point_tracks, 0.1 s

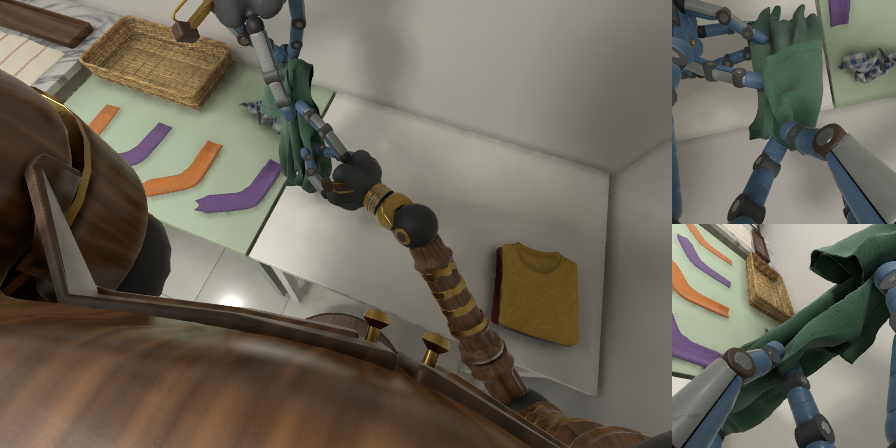R -51 -161 694, -69 -58 43, 72 -63 28, 0, tips 0 -12 183, 116 0 177, 0 6 182, -116 0 177. L -87 -289 526, 22 21 95, -97 15 19, 0, tips 0 8 180, 115 0 177, -3 -11 183, -115 0 177. Base. Camera 870, 0 -41 -91
0: (350.6, 178.5, 0.641)
1: (308.6, 152.7, 0.691)
2: (315.3, 147.5, 0.696)
3: (0.000, -0.012, 0.183)
4: (0.116, 0.000, 0.177)
5: (0.000, 0.006, 0.182)
6: (-0.116, 0.000, 0.177)
10: (248.5, -17.7, 0.412)
11: (277.2, 51.3, 0.528)
12: (288.5, 48.3, 0.524)
13: (0.000, 0.008, 0.180)
14: (0.115, 0.000, 0.177)
15: (-0.003, -0.011, 0.183)
16: (-0.115, 0.000, 0.177)
base: (0.000, 0.000, 0.000)

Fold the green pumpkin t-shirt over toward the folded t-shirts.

0: (349.7, 178.1, 0.642)
1: (307.9, 152.4, 0.692)
2: (314.6, 147.3, 0.697)
3: (0.000, 0.021, 0.160)
4: (0.115, 0.000, 0.177)
5: (0.000, -0.037, 0.152)
10: (247.1, -18.0, 0.413)
11: (276.1, 51.0, 0.529)
12: (287.3, 48.0, 0.525)
13: (0.000, -0.020, 0.161)
15: (0.000, 0.032, 0.152)
16: (-0.116, 0.000, 0.177)
base: (0.000, 0.001, -0.001)
